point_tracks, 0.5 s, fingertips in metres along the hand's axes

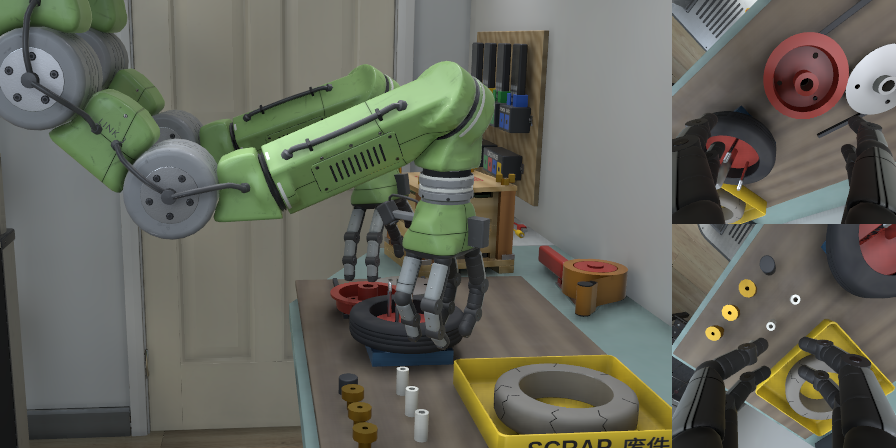R 120 118 951, -1 97 23, 64 -17 75, 33, tips 19 -25 147, 18 24 147, -18 24 146, -18 -24 147. L 77 59 1267, 11 98 15, 51 -18 84, 126, tips 19 79 144, 18 -81 142, -18 -78 144, -18 78 144. Base. Camera 442, 1 -98 -22
0: (443.6, 223.8, 0.923)
1: (426.6, 332.2, 0.931)
2: (451.9, 320.0, 0.971)
3 thumb: (0.019, -0.025, 0.147)
4 index: (0.018, 0.024, 0.147)
5 middle: (-0.018, 0.024, 0.146)
6 ring: (-0.018, -0.024, 0.147)
10: (377.4, 183.5, 1.249)
11: (406.8, 251.3, 1.328)
12: (362.2, 272.7, 1.205)
13 thumb: (0.019, 0.079, 0.144)
14 index: (0.018, -0.081, 0.142)
15 middle: (-0.018, -0.078, 0.144)
16 ring: (-0.018, 0.078, 0.144)
base: (0.000, 0.000, 0.000)

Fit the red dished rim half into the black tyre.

0: (443.4, 223.9, 0.923)
1: (426.3, 332.2, 0.931)
2: (451.7, 320.0, 0.971)
3 thumb: (0.019, -0.024, 0.147)
4 index: (0.018, 0.025, 0.147)
5 middle: (-0.018, 0.025, 0.147)
6 ring: (-0.018, -0.025, 0.147)
10: (369.7, 196.7, 1.293)
11: (405.1, 266.1, 1.346)
12: (341.4, 279.3, 1.269)
13 thumb: (0.019, 0.066, 0.147)
14 index: (0.018, -0.058, 0.146)
15 middle: (-0.018, -0.056, 0.147)
16 ring: (-0.018, 0.055, 0.147)
